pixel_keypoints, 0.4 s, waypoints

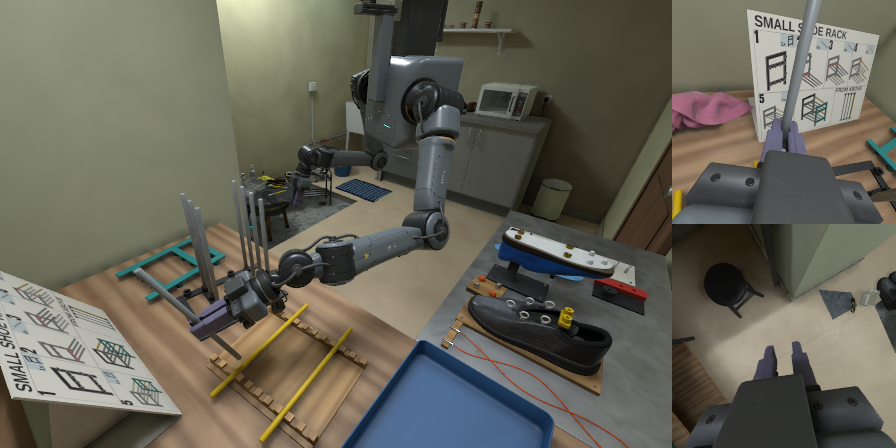R -178 -99 1339, -31 86 40, -51 -50 70, 24. L -255 191 571, -85 50 -16, -44 -50 75, 10. Base. Camera 644, 3 -86 -51

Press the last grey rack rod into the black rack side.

R466427500 L421600536364606563360617575 B500500500
